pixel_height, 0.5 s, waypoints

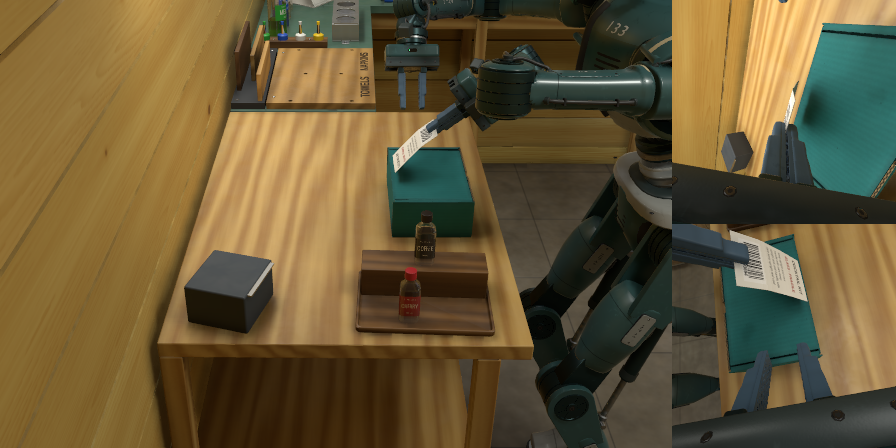R 156 694 1636, 0 82 -57, -100 0 -1, 28. L 189 693 1508, -78 62 0, 62 78 0, 0. Base. Camera 874, 0 52 86, 100 1 0

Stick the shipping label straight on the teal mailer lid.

R411103179 L442146140500500497501 B500500500
